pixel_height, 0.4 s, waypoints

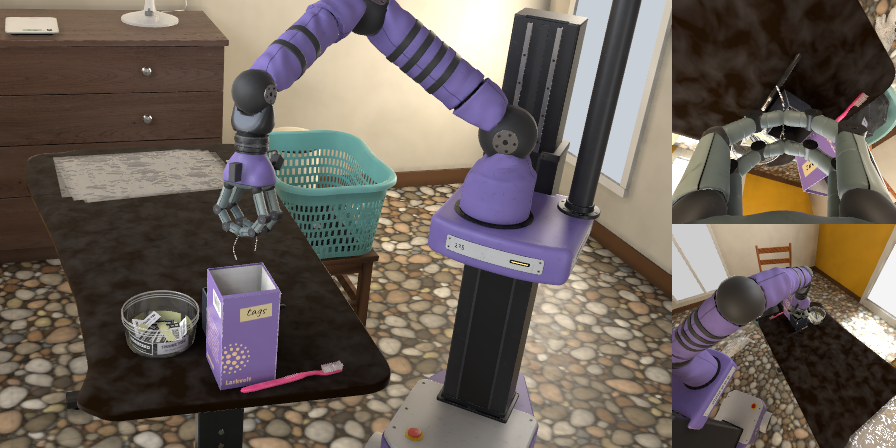R -103 662 1302, 0 98 -20, 86 -10 -50, 0, tips 19 -6 131, 18 6 131, -18 6 131, -18 -6 131. Camera 824, 4 43 90, 100 -8 0

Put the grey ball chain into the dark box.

R233251162486454505501t500506496i500491494m500490494r500510494
